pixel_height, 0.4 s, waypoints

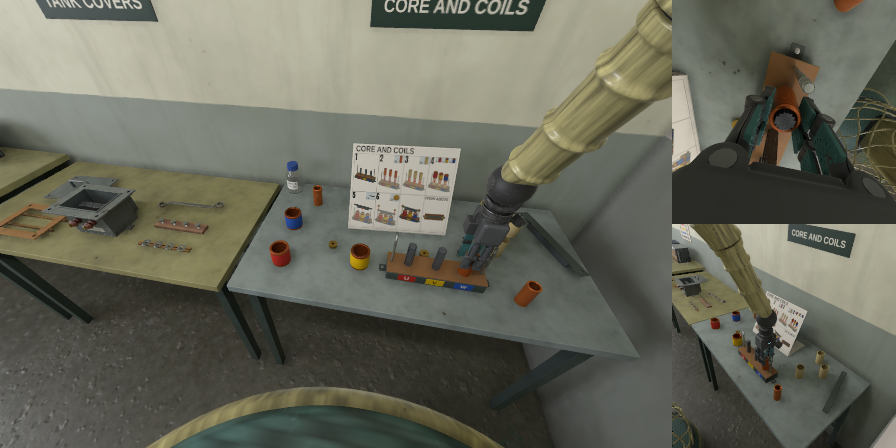R 354 542 449, -1 100 0, -18 -1 -98, 34. Base. Camera 640, 0 68 73, 100 0 0

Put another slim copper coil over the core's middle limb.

R469256099500500500522 B500500500
